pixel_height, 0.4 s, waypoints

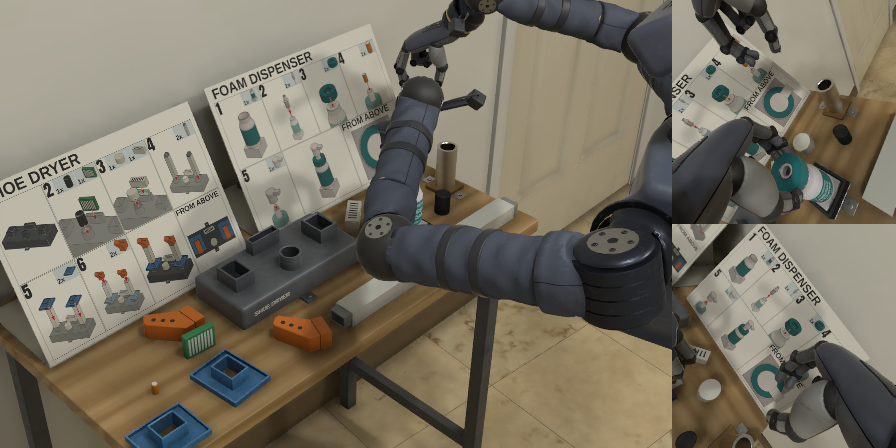R 160 893 1723, 1 100 0, -92 0 39, 32, tips 15 23 124, 24 71 125, 6 70 125, -10 40 66, -21 39 59. L 134 972 1565, 3 100 1, 22 0 -98, 39, tips 15 -19 124, 24 -73 126, 6 -73 125, -10 -43 56, -22 -42 51. Camera 1128, 0 57 82, 100 0 0

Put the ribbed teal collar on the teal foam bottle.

R420085235500500500499t500499500i500500500m500500500r500500500l500500500 L409174140500500501485t501482496i499509499m500508498r500500500l501501501
